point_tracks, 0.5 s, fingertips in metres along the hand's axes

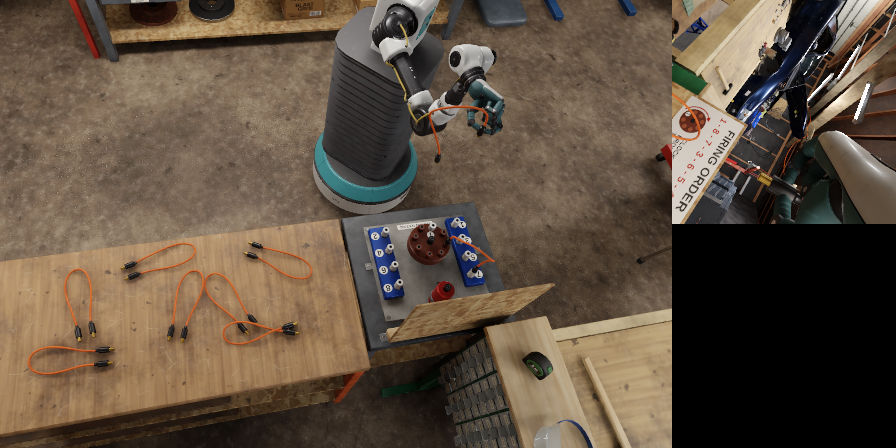R 391 -247 1345, -34 90 -29, 94 34 -5, 2, tips 18 35 106, 18 60 108, 6 45 62, -10 43 56, -22 42 51. Base. Camera 2387, 10 -45 -89
0: (491.1, 94.8, 1.379)
1: (476.2, 130.1, 1.345)
2: (484.1, 132.7, 1.344)
3 thumb: (0.018, 0.035, 0.106)
4 index: (0.018, 0.060, 0.108)
5 middle: (0.006, 0.045, 0.062)
6 ring: (-0.010, 0.043, 0.056)
7 little: (-0.022, 0.042, 0.051)
base: (0.000, 0.000, 0.000)

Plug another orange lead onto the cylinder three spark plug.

0: (491.1, 94.8, 1.379)
1: (476.6, 130.2, 1.345)
2: (483.7, 132.6, 1.344)
3 thumb: (0.020, 0.061, 0.090)
4 index: (0.026, 0.028, 0.076)
5 middle: (0.007, 0.044, 0.063)
6 ring: (-0.010, 0.042, 0.056)
7 little: (-0.021, 0.041, 0.052)
